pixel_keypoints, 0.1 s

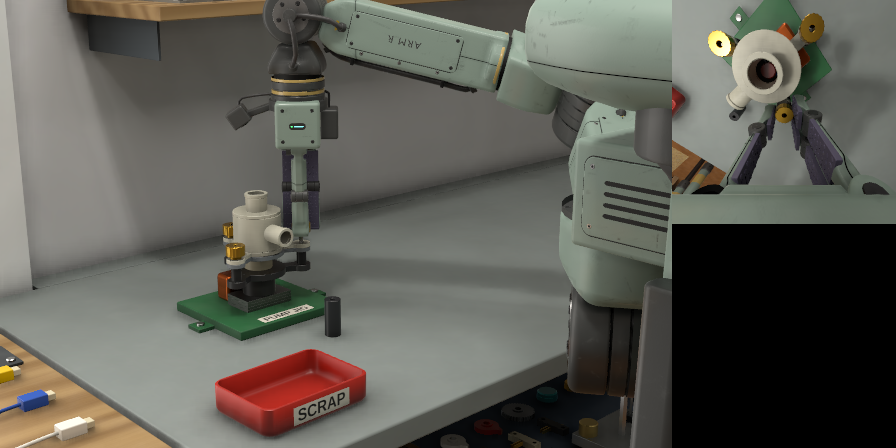R -43 -7 1249, 1 96 27, 0 -27 96, 20. Camera 444, -1 -96 -27

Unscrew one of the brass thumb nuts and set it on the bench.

R468323500470472504470463497
